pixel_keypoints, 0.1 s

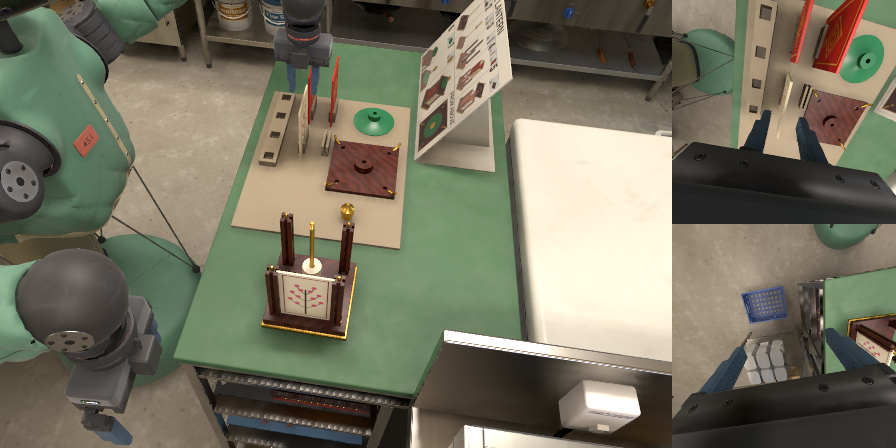R -237 191 622, -5 60 80, 7 -79 60, 110. L -70 -294 1121, -5 60 80, 99 14 -5, 36. Base. Camera 896, 4 -60 -80

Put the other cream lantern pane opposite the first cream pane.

R271674500 L466222503480298502454293502
